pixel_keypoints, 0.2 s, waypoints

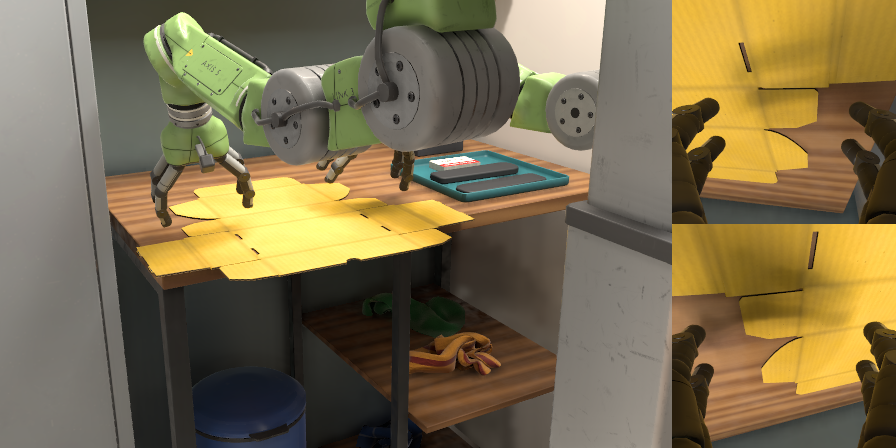R 49 -85 1292, -36 79 50, -85 -6 -52, 126, tips 19 -73 147, 18 74 147, -18 74 147, -18 -74 147. L -199 -33 1159, 1 77 64, -94 23 -25, 107, tips 19 61 147, 18 -62 147, -18 -61 147, -18 62 147. Base. Camera 1183, -1 -95 -32

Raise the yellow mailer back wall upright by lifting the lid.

R564324515559425510491391510t499499500i500500500m500500500r500500500 L378360498350469504423458486t500492502i500515502m500516502r500484502
